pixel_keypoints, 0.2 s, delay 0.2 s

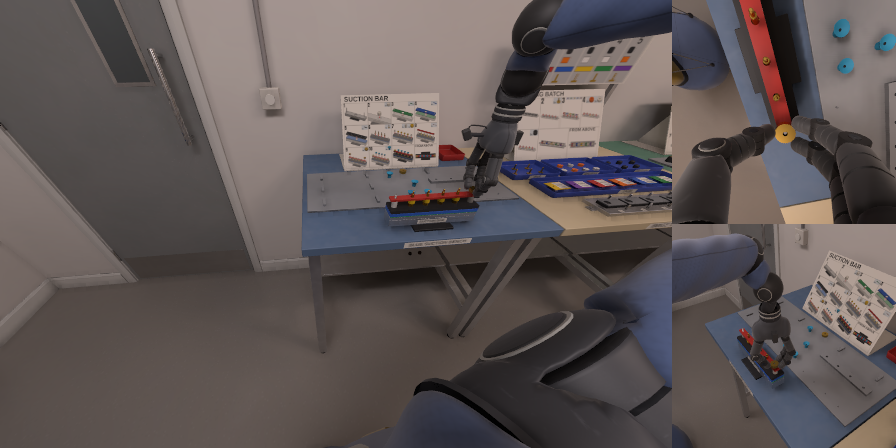R 398 -107 643, 1 78 63, 21 -61 76, 20, tips 0 -23 177, 15 19 178, -15 20 177. Base. Camera 428, 0 -78 -63

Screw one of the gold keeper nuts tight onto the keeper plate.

R657379499647448497631438501t500499500i500501500m500501500 B500500500
